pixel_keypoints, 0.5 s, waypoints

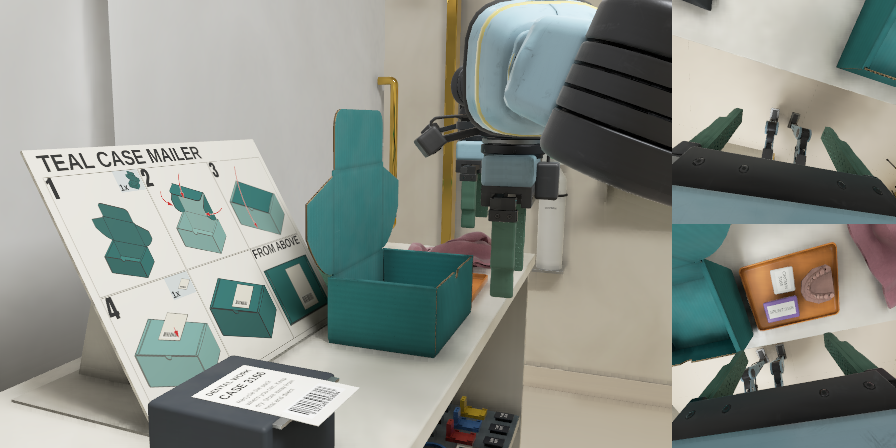R 228 -15 1072, 0 99 17, 38 -16 91, 106. L 178 49 678, 0 99 16, 34 -15 93, 110. Base. Camera 295, 0 -99 -16

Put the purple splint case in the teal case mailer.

R623460526614577535628556514 L675396502 B500500500
